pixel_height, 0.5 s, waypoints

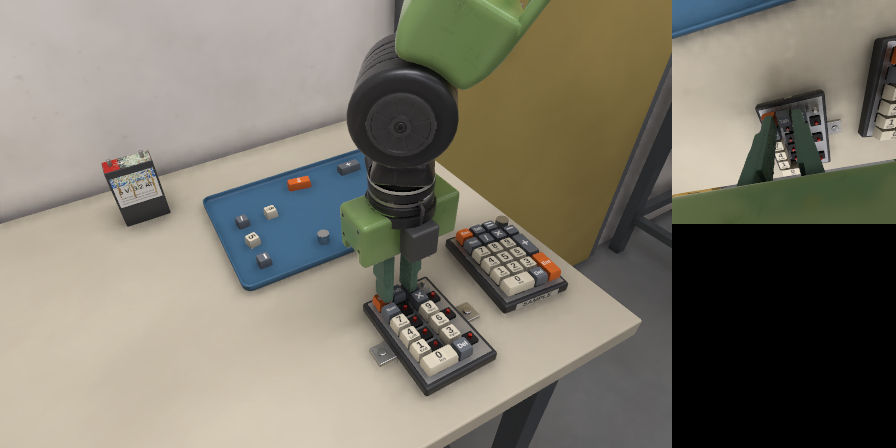R 48 422 371, 0 100 0, 88 0 47, 21. Base. Camera 452, -3 65 76, 100 5 0

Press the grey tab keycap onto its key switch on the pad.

R395289033500501500480 B500500500
